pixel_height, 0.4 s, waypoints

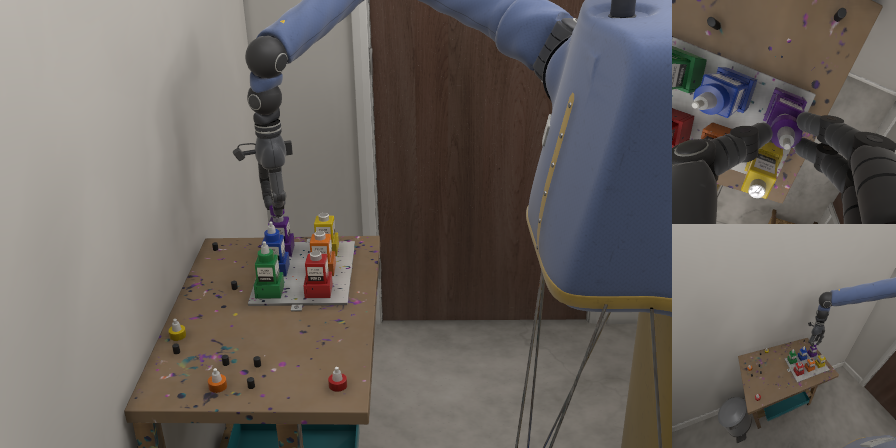R -192 810 1674, 0 100 0, -23 0 97, 24, tips 0 -24 175, 15 22 177, -15 23 177. Base. Camera 946, -3 46 89, 100 6 0

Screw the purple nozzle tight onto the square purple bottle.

R275204134500500500486t500513495i500490496m500490497
